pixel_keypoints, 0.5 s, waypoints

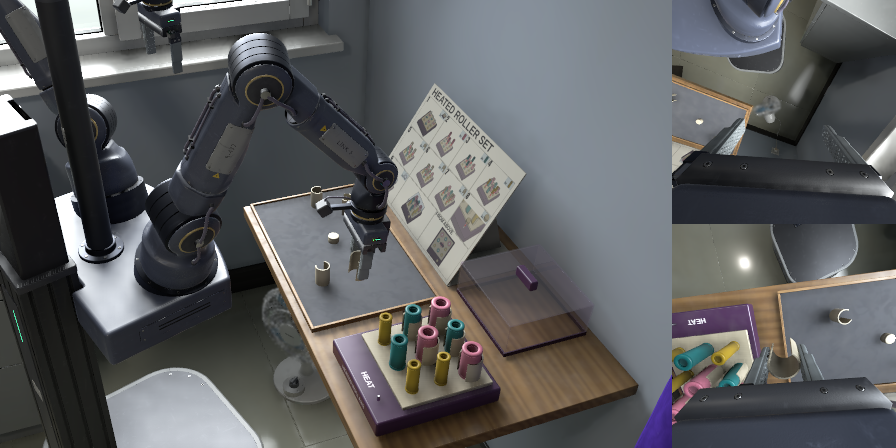R 45 82 1574, -11 81 58, -32 -58 75, 38. L -384 -371 1792, -2 80 60, -62 -48 62, 110. Base. Camera 1161, 2 -80 -60

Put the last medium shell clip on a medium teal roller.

R582565407569656412563628411 L322174500 B500500500
